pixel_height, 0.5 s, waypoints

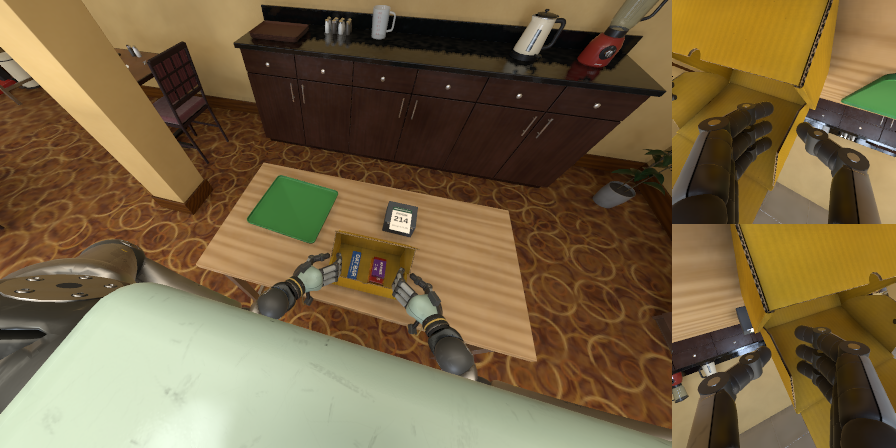R 217 662 243, -18 38 91, -96 -26 -8, 27, tips 0 -24 145, 23 20 147, 0 21 147, -23 21 147. L -15 661 304, 61 38 69, -79 26 56, 27, tips 0 23 145, 23 -20 147, 0 -21 146, -23 -21 147. Base. Head 16 56. Camera 801, 0 83 56, 100 0 0

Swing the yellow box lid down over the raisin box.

R429287169491511511499t500501500i500500500m500501500r500500500 L311272149465498489501t500499500i500500499m500501500r500500499 B500500500
